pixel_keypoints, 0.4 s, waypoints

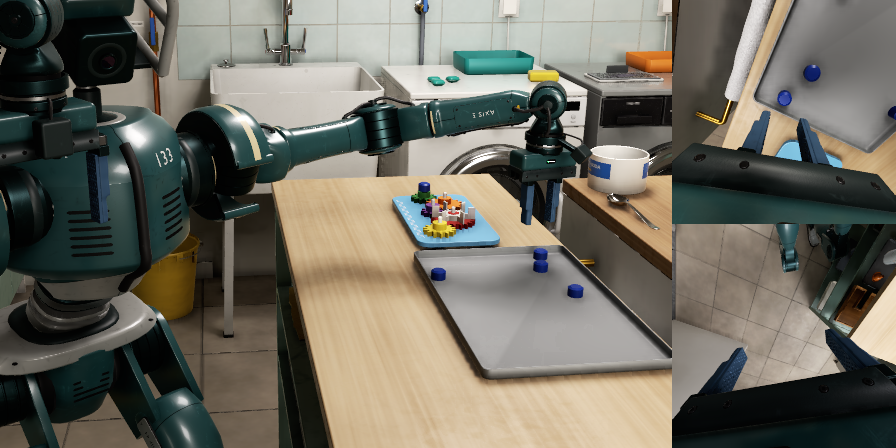R -298 -2 964, 0 95 32, 74 -21 64, 110. L 361 -14 1677, -2 95 32, -93 11 -36, 38. Base. Camera 603, 0 -95 -32

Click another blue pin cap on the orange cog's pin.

R200325500 L708411499690511499717506498 B500500500
